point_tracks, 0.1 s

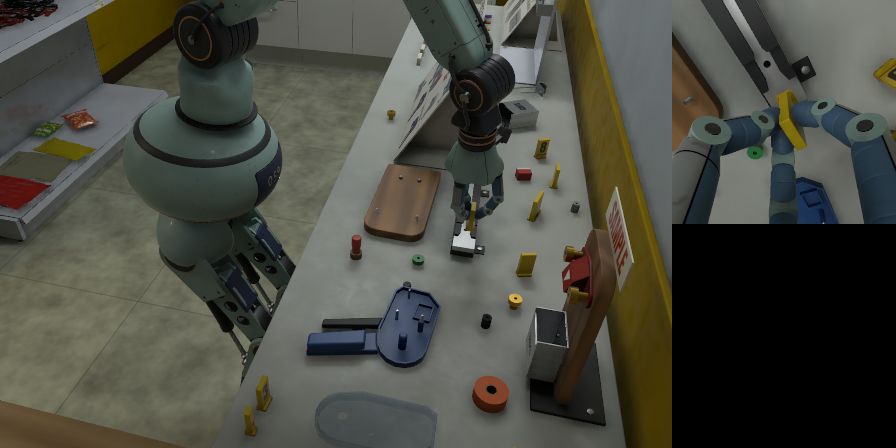R 237 -23 1025, 8 73 68, 29 63 -72, 2, tips 0 -7 145, 13 7 146, -6 2 145. Base. Camera 704, 0 -79 -62
0: (473.8, 155.6, 0.943)
1: (465.4, 206.4, 1.033)
2: (471.1, 214.1, 1.017)
3: (0.000, -0.007, 0.145)
4: (0.013, 0.007, 0.146)
5: (-0.006, 0.002, 0.145)
base: (0.000, 0.000, 0.000)

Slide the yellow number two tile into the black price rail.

0: (470.8, 166.5, 0.954)
1: (461.0, 213.3, 1.049)
2: (469.2, 225.7, 1.024)
3: (0.000, 0.011, 0.133)
4: (-0.013, -0.007, 0.128)
5: (0.018, -0.011, 0.126)
